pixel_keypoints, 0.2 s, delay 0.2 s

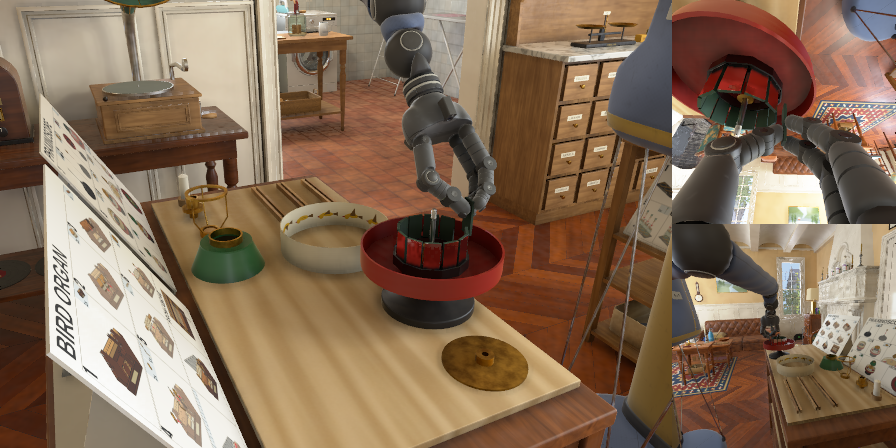R 195 -32 841, 30 92 -25, 91 -20 37, 0, tips 0 -10 176, 15 10 178, -15 9 178. Camera 493, 0 -91 -42

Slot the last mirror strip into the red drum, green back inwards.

R597364500620471501631466501t500528483i500477489m500477488
